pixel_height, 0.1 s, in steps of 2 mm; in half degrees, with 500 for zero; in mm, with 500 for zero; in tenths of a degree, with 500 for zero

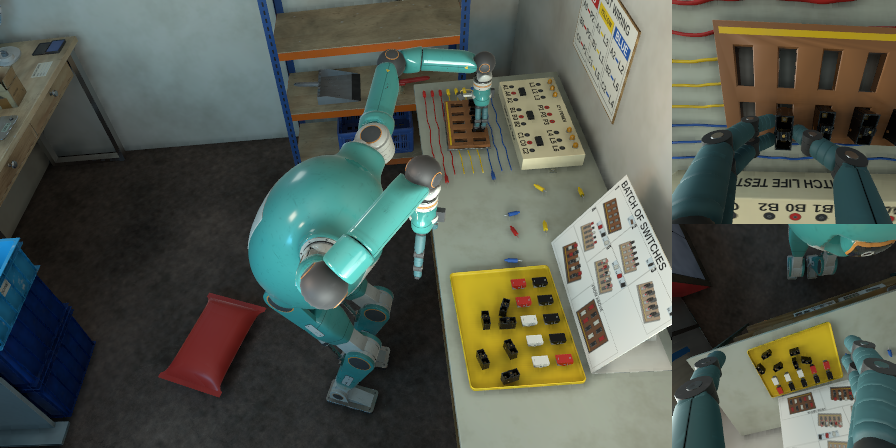R 81 1035 844, 0 100 0, 29 0 96, 126, tips 0 -75 146, 12 74 147, -12 74 147. L 352 1311 1617, 0 100 -3, 7 3 100, 15, tips 0 16 145, 12 -16 146, -12 -16 146. Base. Camera 2188, -9 74 67, 99 12 0

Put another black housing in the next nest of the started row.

L478121437501500500485t500486494i500512496m500512496 B500500500
